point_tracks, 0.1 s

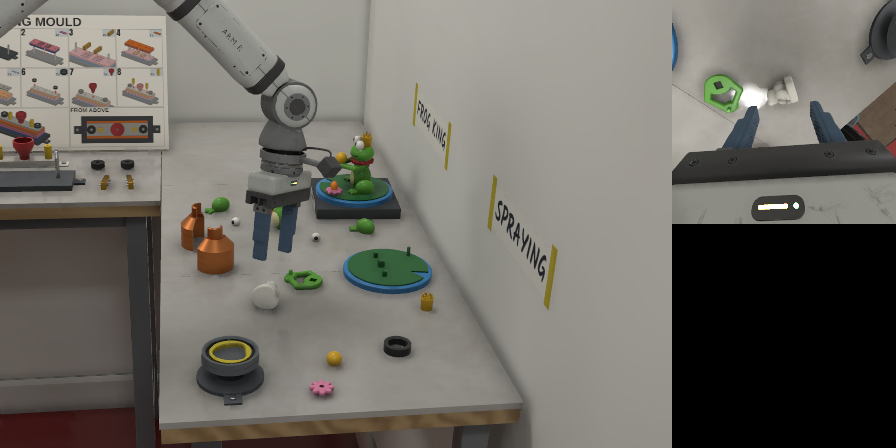R -97 37 1483, -12 97 22, -48 14 -87, 61. Camera 732, 4 -91 -41
0: (280.3, 170.4, 1.456)
1: (285.9, 242.8, 1.518)
2: (257.4, 251.4, 1.448)

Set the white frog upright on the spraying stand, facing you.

0: (283.5, 169.0, 1.469)
1: (290.3, 245.4, 1.516)
2: (252.5, 246.3, 1.455)
